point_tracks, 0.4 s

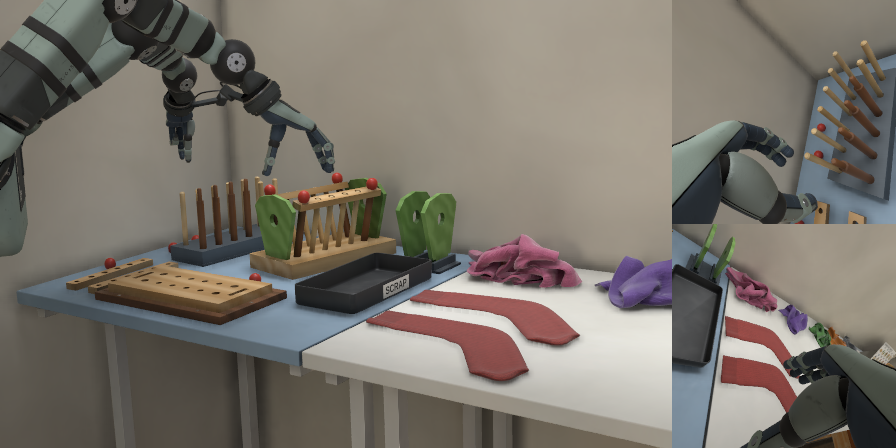R -64 -92 1593, 4 98 21, 97 -9 24, 81, tips 13 -10 103, 18 89 104, 3 90 105, -11 90 102. L -320 -147 2087, 4 98 21, 26 20 -95, 41, tips 13 -12 104, 19 -66 105, 5 -66 105, -9 -33 56. Base. Camera 531, -4 -98 -21
0: (292.3, 92.9, 1.568)
1: (265.7, 169.1, 1.581)
2: (325.7, 164.3, 1.605)
3: (0.013, -0.010, 0.103)
4: (0.018, 0.089, 0.104)
5: (0.003, 0.090, 0.105)
6: (-0.011, 0.090, 0.102)
10: (181.7, 98.1, 2.062)
11: (187.4, 156.2, 2.059)
12: (184.2, 152.5, 2.116)
13: (0.013, -0.012, 0.104)
14: (0.019, -0.066, 0.105)
15: (0.005, -0.066, 0.105)
16: (-0.009, -0.033, 0.056)
base: (0.000, 0.000, 0.000)

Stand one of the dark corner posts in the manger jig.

0: (292.5, 92.7, 1.568)
1: (265.9, 168.9, 1.581)
2: (325.9, 164.1, 1.606)
10: (194.5, 114.2, 2.098)
11: (205.4, 170.8, 2.100)
12: (191.9, 167.8, 2.148)
14: (0.020, -0.066, 0.105)
16: (-0.008, -0.033, 0.056)
